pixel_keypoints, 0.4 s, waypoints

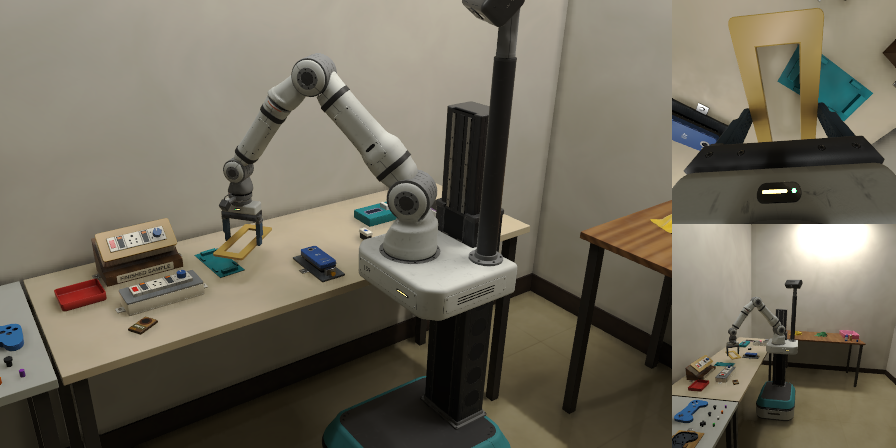R -279 45 1960, 0 91 42, -95 -12 28, 93. Base. Camera 1697, -1 -91 -41

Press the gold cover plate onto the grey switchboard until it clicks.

R363486453377551445356535463 B500500500
